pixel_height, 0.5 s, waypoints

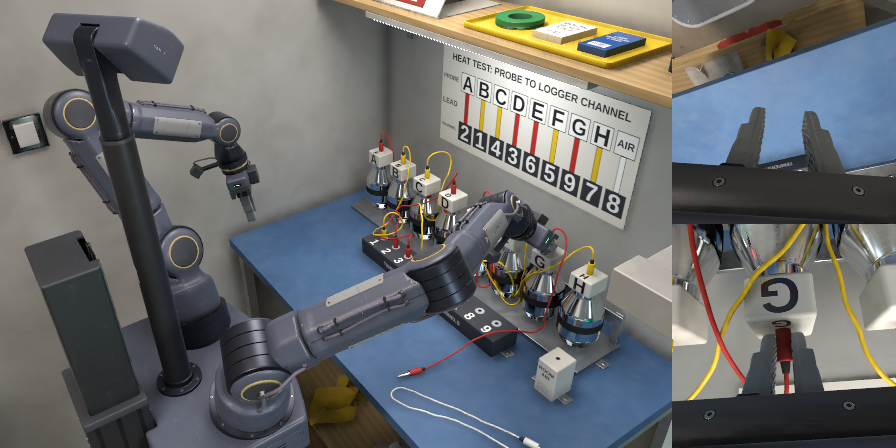R 434 804 1144, 63 67 39, -53 0 85, 13. L -243 768 1281, 17 98 2, -13 0 99, 32. Base. Camera 1030, -3 54 84, 100 5 0

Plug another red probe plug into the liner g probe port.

R546247216499500502488 L250210262500500500500 B500500500
